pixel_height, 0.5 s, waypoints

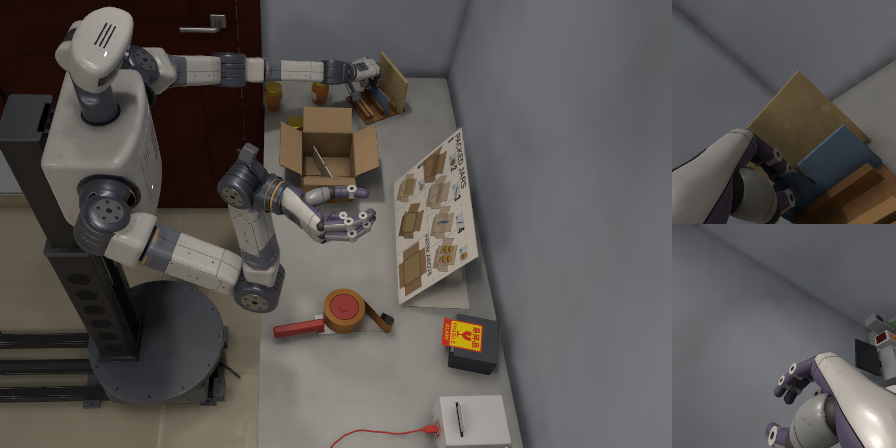R 105 857 647, 97 -16 17, 18 4 -98, 29, tips 15 24 124, 24 68 125, 6 68 125, -10 40 65, -21 39 60. L 224 1479 1621, 27 89 36, -79 42 -44, 0, tips 15 -37 124, 23 -52 125, 6 -53 125, -10 -40 63, -21 -39 57. Base. Camera 1550, 6 81 58, 100 -7 0

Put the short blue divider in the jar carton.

R370208623483460494501t500500500i500501500m500500500r500500501l500500500 L373075122496502496500t501490497i499504499m499506497r500499495l500499497 B500500500
